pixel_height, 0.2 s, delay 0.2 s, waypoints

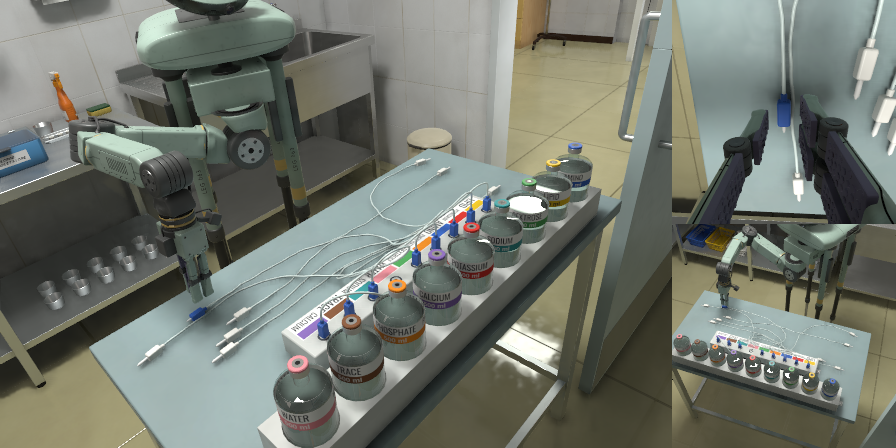R -351 597 765, -4 100 -5, 75 0 -67, 26. Base. Camera 666, -6 53 84, 99 12 0

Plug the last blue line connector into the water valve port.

R196291056500500500500 B500500500
